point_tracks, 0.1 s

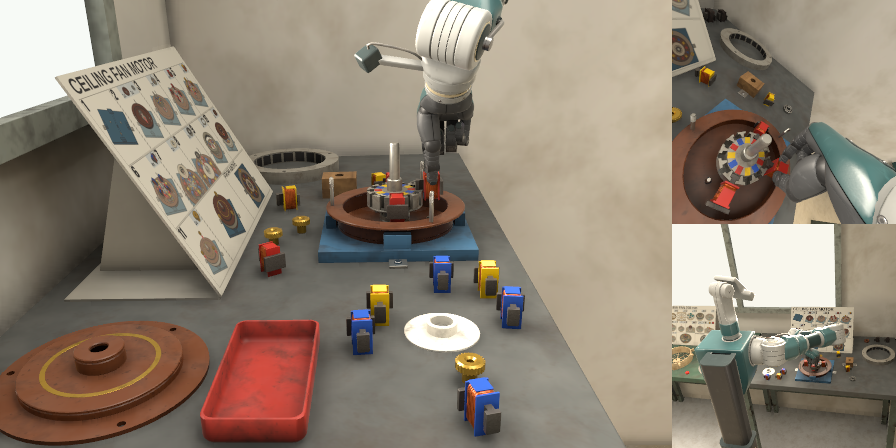R 137 -73 890, 3 94 33, 8 -33 94, 4, tips 15 34 123, 16 60 125, 6 45 63, -11 43 56, -22 41 51. Base. Camera 332, -4 -94 -34
0: (432.3, 86.6, 0.850)
1: (431.1, 173.9, 0.879)
2: (430.0, 169.7, 0.901)
3: (0.015, 0.034, 0.123)
4: (0.016, 0.060, 0.125)
5: (0.006, 0.045, 0.063)
6: (-0.011, 0.043, 0.056)
7: (-0.022, 0.041, 0.051)
base: (0.000, 0.000, 0.000)

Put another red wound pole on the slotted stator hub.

0: (432.4, 90.7, 0.846)
1: (430.8, 177.4, 0.881)
2: (430.0, 173.2, 0.900)
3: (0.020, 0.072, 0.103)
4: (0.024, 0.021, 0.102)
5: (0.006, 0.045, 0.062)
6: (-0.011, 0.043, 0.055)
